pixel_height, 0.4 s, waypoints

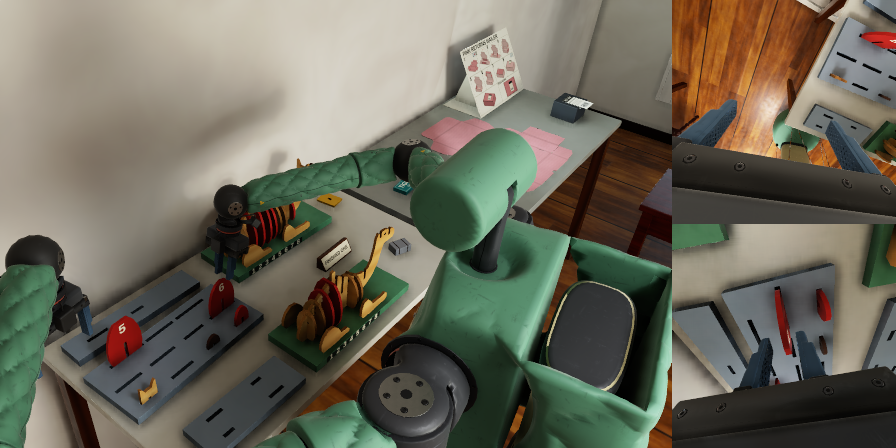R -251 1149 1324, -12 98 -18, 81 -1 -58, 30. L -464 913 823, 0 100 0, 47 0 88, 110. Base. Camera 1296, 2 59 80, 100 -4 0

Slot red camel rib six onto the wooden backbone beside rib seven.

R224280112500500500500 L061348383 B500500500
